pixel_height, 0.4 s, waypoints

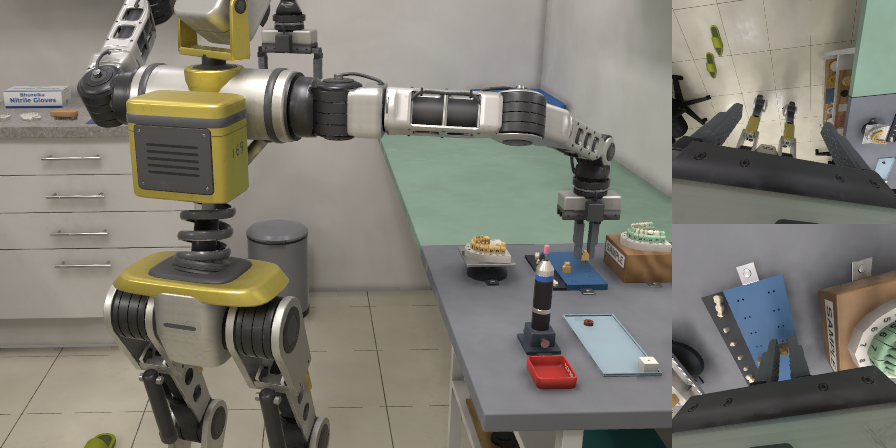R 492 568 1505, 0 100 0, 100 0 1, 14. L -99 278 1755, 0 100 0, 95 0 -30, 110. Base. Camera 612, 0 32 95, 100 0 0

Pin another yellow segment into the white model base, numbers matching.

R560219107500561501495 L290085334 B500500500
